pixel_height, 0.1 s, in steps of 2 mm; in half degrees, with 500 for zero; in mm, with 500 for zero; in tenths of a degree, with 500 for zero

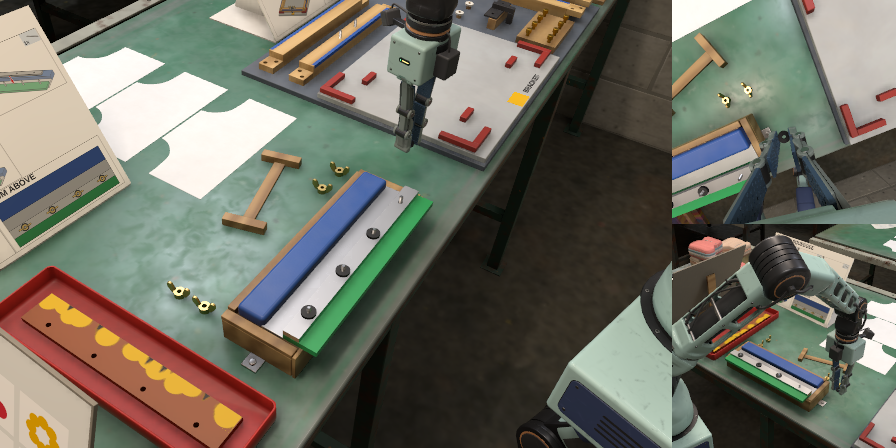R 150 597 816, 0 100 0, 65 0 76, 18. Base. Camera 1520, 4 70 71, 100 -5 0

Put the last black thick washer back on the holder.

R406150467499506500482 B500500500
